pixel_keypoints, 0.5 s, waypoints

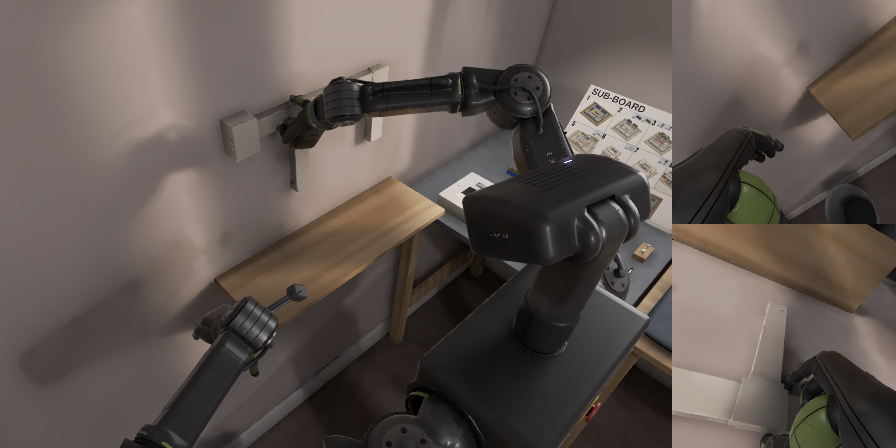R -94 -231 1030, -50 -56 66, -21 82 53, 33, tips 16 14 124, 16 81 125, 6 44 63, -10 42 56, -22 42 52. L -184 228 890, -1 74 68, 67 51 -54, 96, tips 15 12 123, 21 -106 124, 4 -106 125, -13 -107 122, -28 -104 102. Base. Camera 1769, 1 -74 -68

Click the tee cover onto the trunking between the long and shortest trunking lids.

R484376496459318494455358498t499497500i499501500m500499511r500498509l500499506 L390623499417716499382654499 B500500500
